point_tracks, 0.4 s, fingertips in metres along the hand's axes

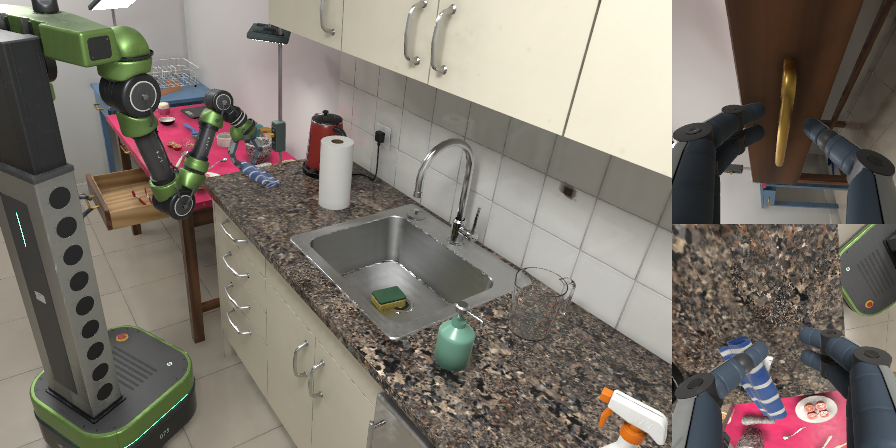R -308 -212 1814, -1 85 53, -92 20 -34, 29, tips 0 -24 145, 12 22 146, -12 22 146. L -1053 -85 2250, 67 -33 66, -6 87 49, 35, tips 0 27 146, 12 -25 147, -12 -25 147. Base. Camera 1774, 5 -87 -50
0: (242.3, 127.9, 1.751)
1: (252.0, 159.9, 1.822)
2: (238.1, 162.2, 1.806)
3 thumb: (0.000, -0.024, 0.145)
4 index: (0.012, 0.022, 0.146)
5 middle: (-0.012, 0.022, 0.146)
10: (58.5, 212.0, 2.170)
11: (88.3, 208.6, 2.263)
12: (86.1, 197.2, 2.236)
13 thumb: (0.000, 0.027, 0.146)
14 index: (0.012, -0.025, 0.147)
15 middle: (-0.012, -0.025, 0.147)
base: (0.000, 0.000, 0.000)

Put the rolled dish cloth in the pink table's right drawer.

0: (242.2, 127.9, 1.751)
1: (252.0, 159.9, 1.822)
2: (238.0, 162.1, 1.805)
4 index: (0.012, 0.023, 0.146)
5 middle: (-0.012, 0.023, 0.146)
10: (46.6, 206.5, 2.135)
11: (77.7, 207.0, 2.233)
12: (75.7, 191.6, 2.201)
13 thumb: (0.000, 0.034, 0.146)
14 index: (0.012, -0.033, 0.147)
15 middle: (-0.012, -0.033, 0.147)
